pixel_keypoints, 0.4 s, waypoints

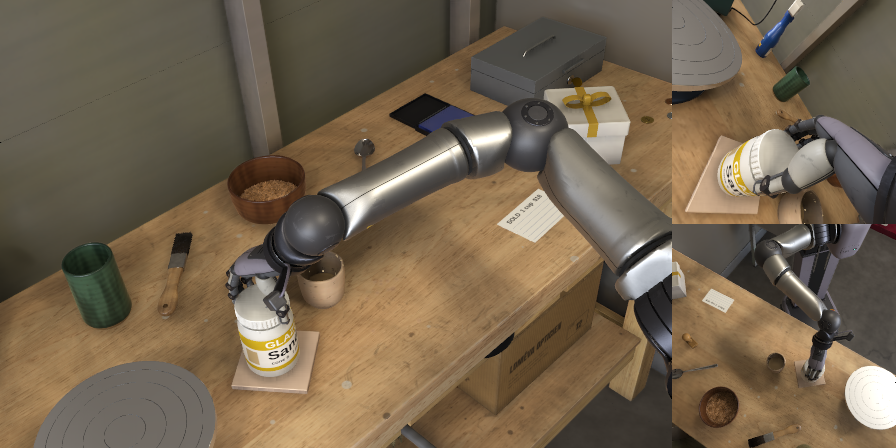R -102 111 1013, 6 76 65, -83 -32 45, 65, tips 12 1 105, 18 79 106, 3 79 105, -11 75 102. Camera 1724, -9 -76 -64

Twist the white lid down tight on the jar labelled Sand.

R413540517442656513413616518t503547491i499472498m500483498r501492500
